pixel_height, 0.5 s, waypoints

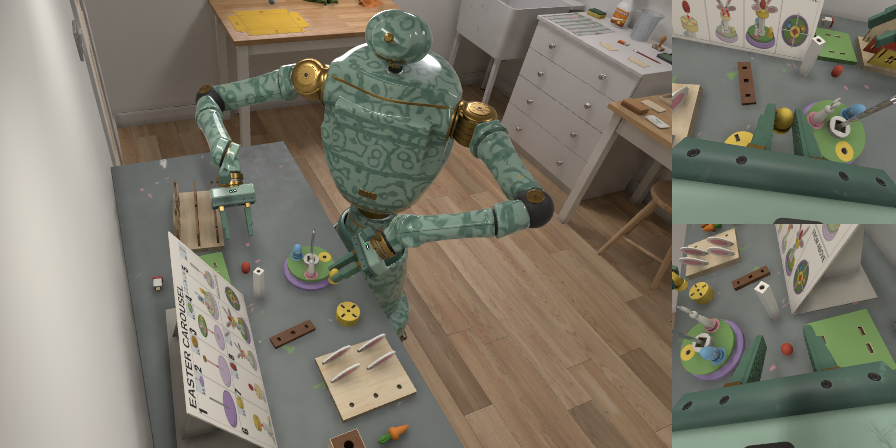R -167 895 912, 24 65 -72, -95 0 -32, 48. L 85 904 804, -78 60 -18, -22 0 98, 22. Base. Camera 1023, 6 68 73, 100 -10 0

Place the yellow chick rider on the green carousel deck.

R238232128 L328242108500532500490 B500500500
